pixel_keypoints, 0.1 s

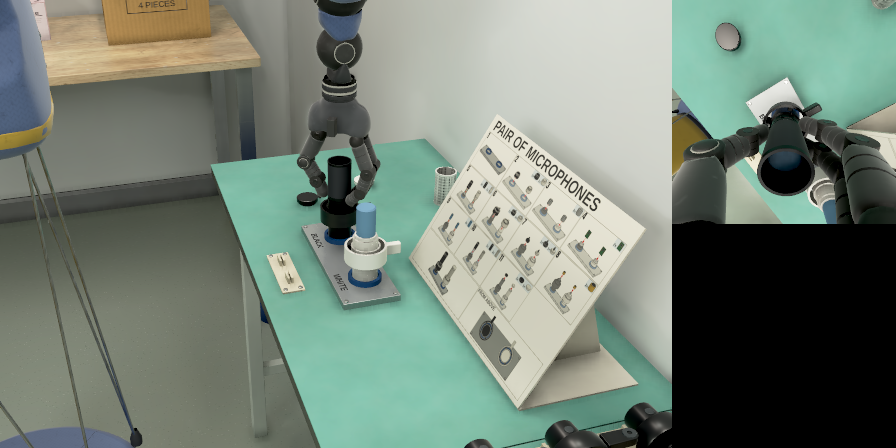R 5 -63 1497, 0 88 48, 95 15 -26, 36, tips 0 -30 177, 15 29 178, -15 29 178. Base. Camera 1576, 0 -88 -48

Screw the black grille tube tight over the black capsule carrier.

R502355500489444500514450500t500501500i500498500m500498500 B500500500
